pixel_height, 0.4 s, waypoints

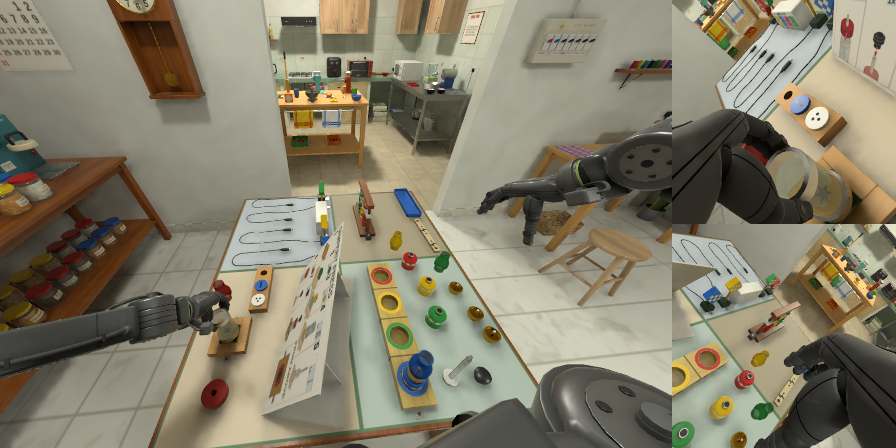R 326 280 334, 0 100 0, -35 0 94, 81, tips 13 -10 103, 18 89 104, 3 90 105, -11 90 102, -24 88 86. L -305 564 289, 2 100 -2, -6 -2 -100, 41, tips 12 -12 104, 20 -66 105, 5 -65 105, -8 -36 47, -18 -35 43. Base. Camera 685, 0 65 76, 100 0 0

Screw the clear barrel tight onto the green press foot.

R503223405 L218316121502508499505t501503500i500497500m500497500r500501500l500501501 B500500500
